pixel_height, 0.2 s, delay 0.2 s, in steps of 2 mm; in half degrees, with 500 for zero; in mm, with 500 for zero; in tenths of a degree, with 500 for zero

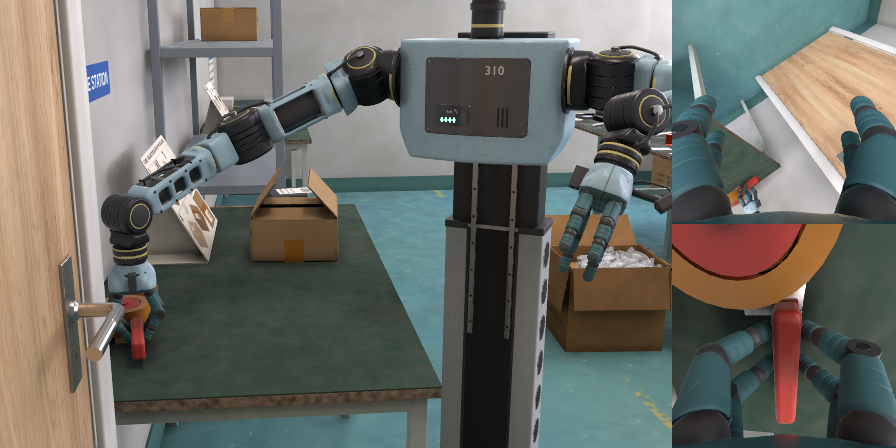R -368 544 1355, 1 100 0, 96 -1 26, 15, tips 19 -13 130, 19 18 130, -19 17 131, -19 -14 130. L 328 313 1034, -41 84 -36, -25 -48 -84, 112, tips 19 66 131, 19 -67 131, -19 -66 131, -19 66 131. Base. Camera 1328, 0 25 97, 100 1 0

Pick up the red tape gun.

R143306419492488507485t500529482i500457470m500456467r500541467 L578257508t500500500i500501500m500500500r500500500 B500500500
